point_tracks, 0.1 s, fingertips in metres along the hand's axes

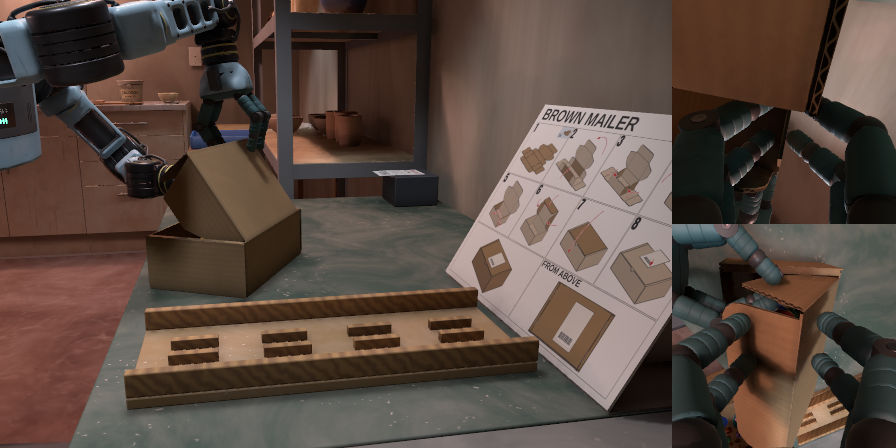R -166 -133 1013, 16 97 19, 96 -12 -24, 47, tips 18 -32 131, 19 32 131, -19 31 131, -19 -31 132. L -167 -72 1061, 91 6 -41, 42 -10 90, 10, tips 18 14 131, 19 -12 131, -19 -15 131, -19 10 130. Base. Camera 306, 0 -97 -24
0: (222.3, 71.8, 0.990)
1: (218.2, 146.9, 1.021)
2: (255.1, 141.1, 1.005)
3 thumb: (0.018, -0.032, 0.131)
4 index: (0.019, 0.032, 0.131)
5 middle: (-0.019, 0.031, 0.131)
6 ring: (-0.019, -0.031, 0.132)
10: (185.8, 179.9, 1.111)
11: (245.3, 181.7, 1.075)
12: (235.7, 182.3, 1.048)
13 thumb: (0.018, 0.014, 0.131)
14 index: (0.019, -0.012, 0.131)
15 middle: (-0.019, -0.015, 0.131)
16 ring: (-0.019, 0.010, 0.130)
base: (0.000, 0.000, 0.000)

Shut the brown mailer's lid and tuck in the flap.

0: (222.0, 72.9, 0.991)
1: (218.9, 147.8, 1.024)
2: (254.4, 142.1, 1.003)
4 index: (0.019, 0.031, 0.132)
5 middle: (-0.019, 0.031, 0.132)
6 ring: (-0.019, -0.029, 0.132)
10: (174.0, 180.1, 1.135)
11: (234.8, 181.8, 1.108)
12: (218.8, 182.7, 1.063)
13 thumb: (0.019, 0.026, 0.130)
14 index: (0.019, -0.021, 0.131)
15 middle: (-0.019, -0.024, 0.130)
16 ring: (-0.019, 0.020, 0.130)
